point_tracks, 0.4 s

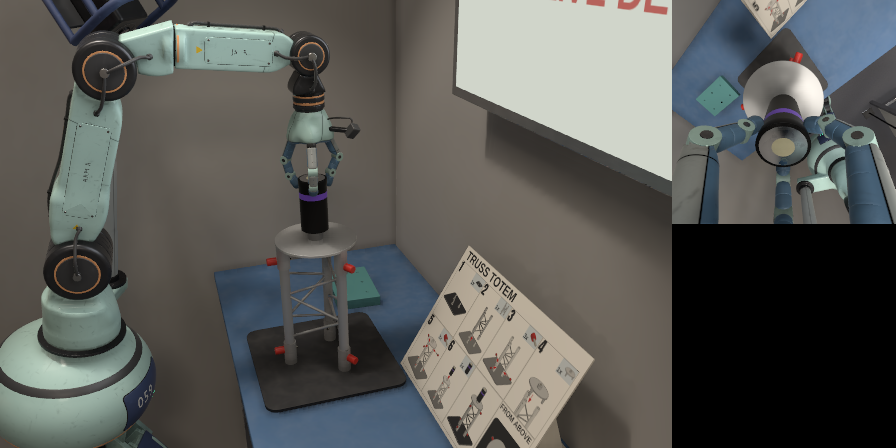R -46 -80 1283, 3 92 40, -83 25 -51, 52, tips 0 -34 146, 29 17 146, -31 16 147. Base. Camera 858, -4 -92 -40
0: (308.8, 123.0, 1.235)
1: (326.9, 178.5, 1.301)
2: (295.9, 186.5, 1.265)
3: (0.000, -0.034, 0.146)
4: (0.029, 0.017, 0.146)
5: (-0.031, 0.016, 0.147)
base: (0.000, 0.000, 0.000)

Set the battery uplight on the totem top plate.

0: (308.6, 123.1, 1.235)
1: (324.8, 179.9, 1.295)
2: (298.1, 185.5, 1.271)
3: (0.000, -0.033, 0.146)
4: (0.028, 0.016, 0.146)
5: (-0.030, 0.016, 0.147)
